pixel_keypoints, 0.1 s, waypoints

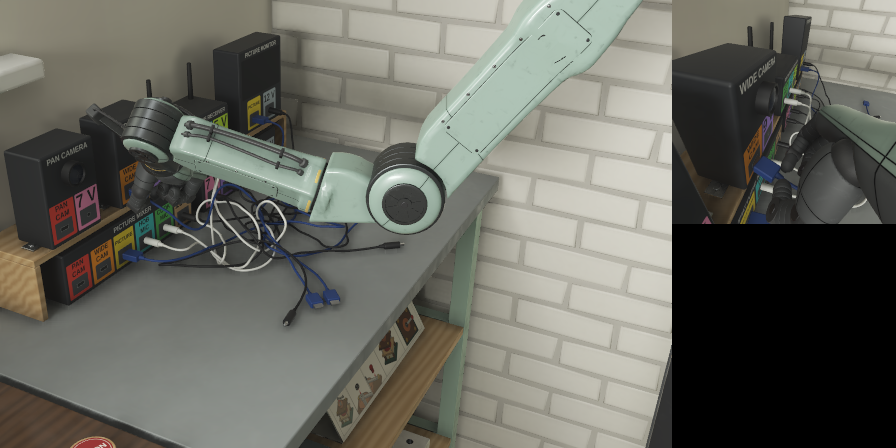R -299 -34 1331, -45 66 61, 48 -39 78, 4, tips 22 38 129, 24 69 131, 7 53 90, -14 49 80. Base. Camera 707, 2 -89 -46

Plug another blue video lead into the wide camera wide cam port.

R339387500311470502319463499t500504500i500501500m500500500r500500500 B500500500
